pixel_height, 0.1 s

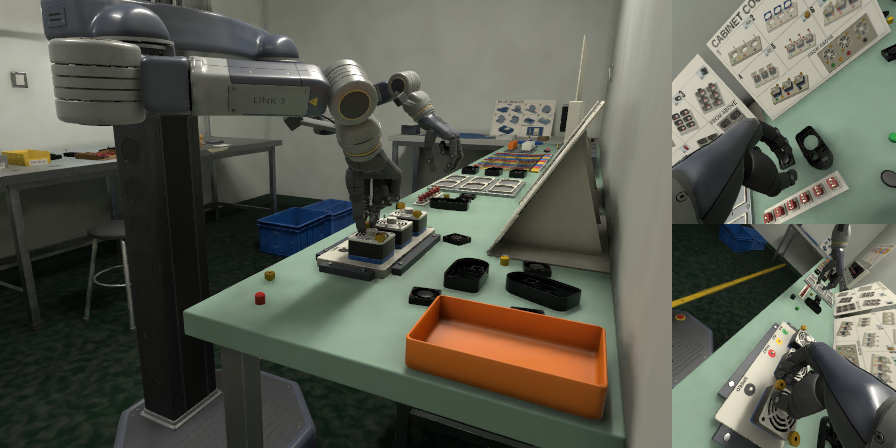R 48 199 761, -1 100 -1, 41 1 91, 16, tips 14 31 124, 24 63 125, 7 62 125, -10 40 66, -22 40 59. L 272 170 1209, 0 100 0, -88 0 47, 22, tips 16 -28 125, 24 -65 125, 6 -65 125, -10 -40 66, -22 -40 59. Base. Camera 267, 0 26 97, 100 0 0

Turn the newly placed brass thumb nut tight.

R364220069500446500501t500500500l500500499 L440166098500500500499t500500500i500500500m500500500r500500499l501500499 B500500500
